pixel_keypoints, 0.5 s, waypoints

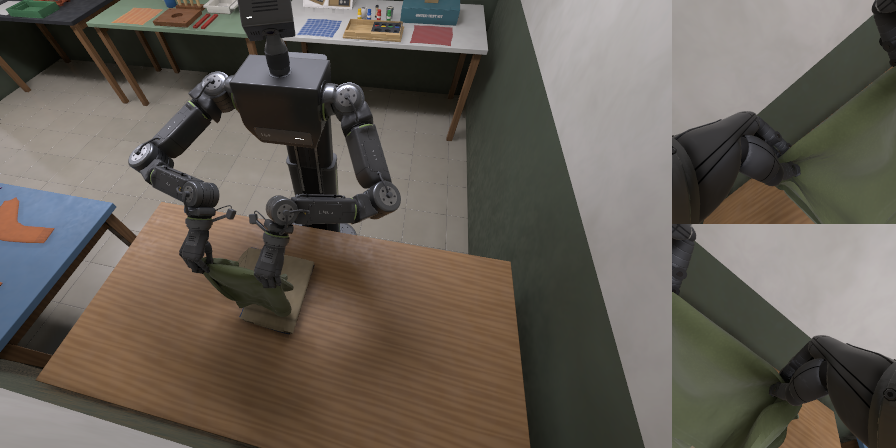R -350 120 826, 5 74 67, -25 66 -70, 2, tips 14 29 105, 14 44 106, 4 43 105, -10 38 102, -23 40 92. L -184 153 798, -8 71 70, 25 -66 71, 2, tips 14 -24 105, 19 -40 105, 2 -39 105, -11 -39 102, -23 -40 92. Base. Camera 1045, -4 -57 -82

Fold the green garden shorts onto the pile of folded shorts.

R350534480369576479365582485t501524490i502485494m500494497r500498499l500500500 L422558479428598478425604485t501473490i497512494m502506497r500501500l500500500 B500500500
